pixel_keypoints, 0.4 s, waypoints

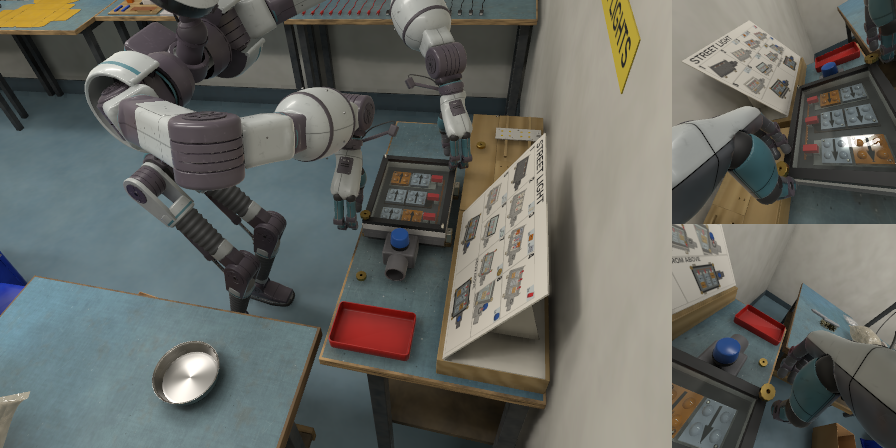R 44 -24 1212, 12 70 71, -35 70 -63, 40, tips 21 28 153, 33 88 154, 9 89 154. L 317 -183 1324, 12 69 71, -24 -67 70, 40, tips 21 -28 153, 34 -88 154, 9 -89 154. Base. Camera 1769, -12 -69 -71

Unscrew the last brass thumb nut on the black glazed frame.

R525426502532467504524495500t500500500i500500500m500501500 L620341501613388499621405504t500500500m500500500 B500500500
